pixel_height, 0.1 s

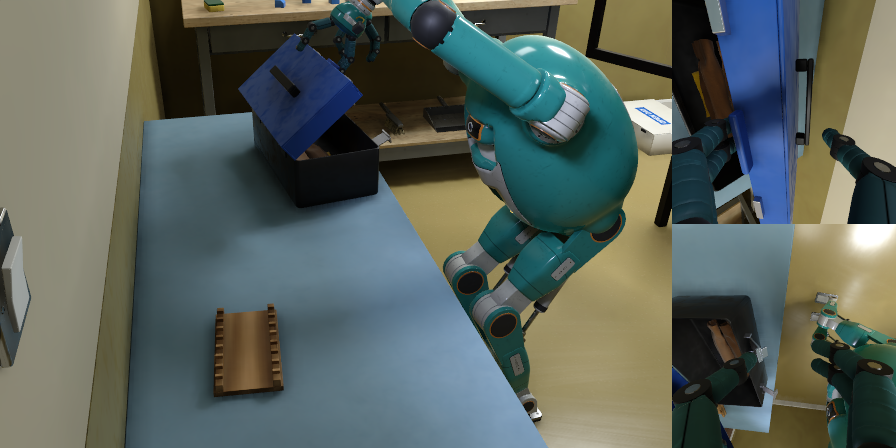R 57 576 1882, 5 94 -35, 93 9 37, 60, tips 0 -39 145, 12 38 146, -12 38 146. L -44 502 1630, -64 75 -15, -73 -66 -17, 86, tips 0 52 146, 12 -52 146, -12 -51 147. Base. Camera 788, 0 51 86, 100 0 0

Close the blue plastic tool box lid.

R357055213500500500501t500500500i500500500m500500500 L323062274500498501499t500500500i500502501m500500500
